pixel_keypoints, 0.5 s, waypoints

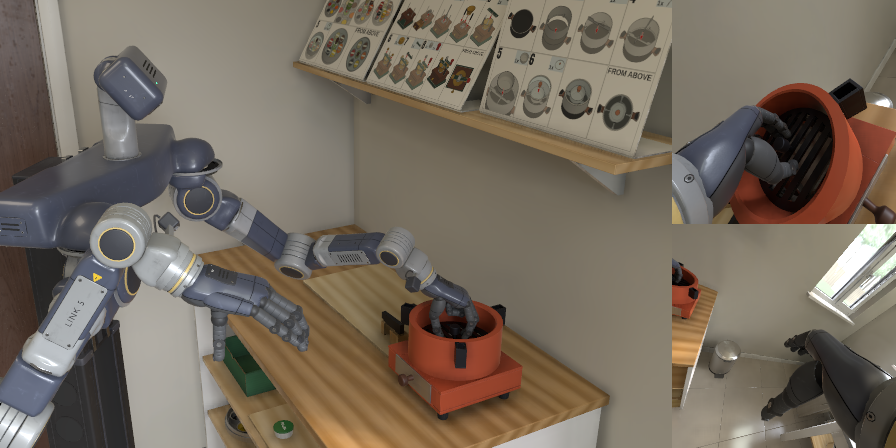R -104 162 985, 25 88 40, 97 -24 -8, 96, tips 15 -12 123, 21 106 124, 4 106 125, -13 107 122, -28 104 102. L 256 238 1578, 9 92 37, -100 7 6, 36, tips 15 -19 124, 24 -70 126, 6 -70 125, -10 -40 62, -22 -39 56. Base. Camera 929, -1 -93 -36

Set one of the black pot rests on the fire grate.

R396564500383690500464662500 L616533483606610483628608484t500497500i500500500m500500500r500500504l501500503 B500500500
